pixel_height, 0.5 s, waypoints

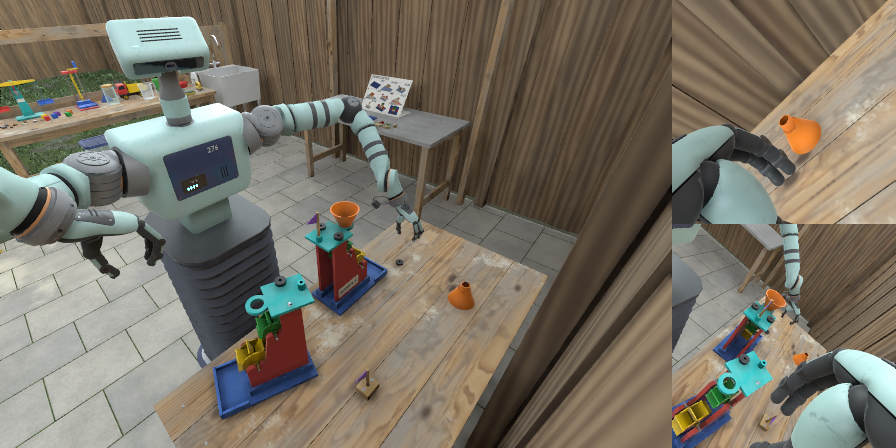R -303 306 333, -8 100 4, 75 3 66, 34, tips 13 16 104, 20 63 105, 6 62 105. L 229 685 867, -1 100 0, -81 0 59, 45, tips 13 -10 105, 20 -68 106, 6 -68 105. Base. Camera 867, -2 59 81, 100 3 0

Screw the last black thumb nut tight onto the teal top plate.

R131262561500500500501t500500500i500500500m500500500 L400254049500469500501t500500500i500500500m500500500 B500500500
